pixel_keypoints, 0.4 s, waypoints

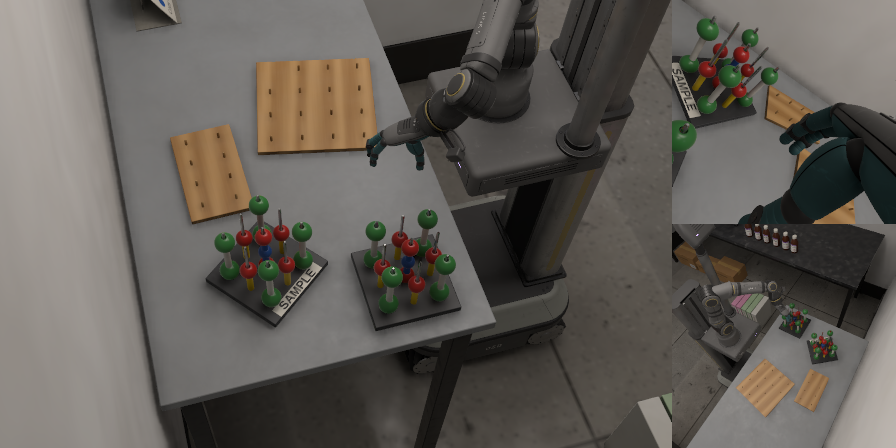R 108 -109 1548, 0 54 84, -99 -14 9, 69, tips 12 -1 105, 18 80 105, 3 80 106. Base. Camera 1484, 1 -54 -84

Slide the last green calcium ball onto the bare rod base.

R565305522585375521534365521t500499500i500501500m500500500 B500500500
